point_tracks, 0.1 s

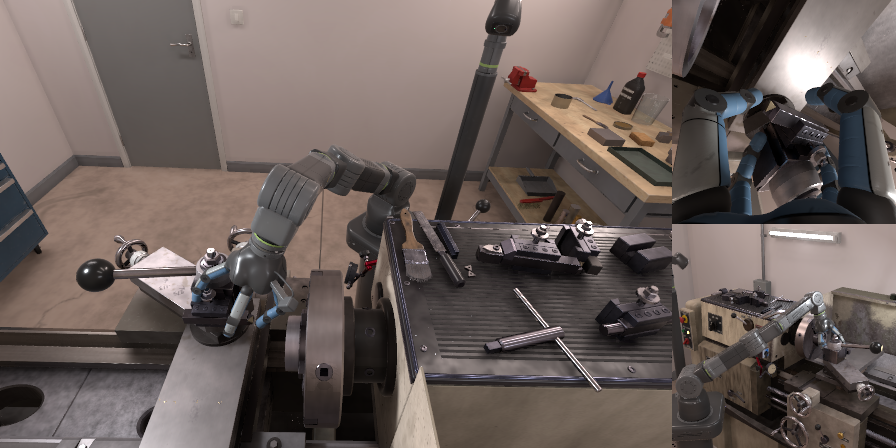R -175 158 632, -42 80 43, -90 -41 -13, 103, tips 0 -44 146, 43 0 146, 0 75 146, -43 -2 146. Camera 633, 5 -78 -62
0: (259.5, 260.7, 0.580)
1: (269.4, 323.4, 0.640)
2: (205.1, 297.8, 0.624)
3: (0.000, -0.044, 0.146)
4: (0.043, 0.000, 0.146)
5: (0.000, 0.075, 0.146)
6: (-0.043, -0.002, 0.146)

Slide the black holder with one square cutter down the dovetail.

0: (258.2, 260.4, 0.581)
1: (269.2, 323.6, 0.642)
2: (201.0, 296.3, 0.623)
3: (0.000, -0.058, 0.146)
4: (0.058, 0.000, 0.146)
5: (-0.005, 0.071, 0.151)
6: (-0.057, 0.028, 0.142)
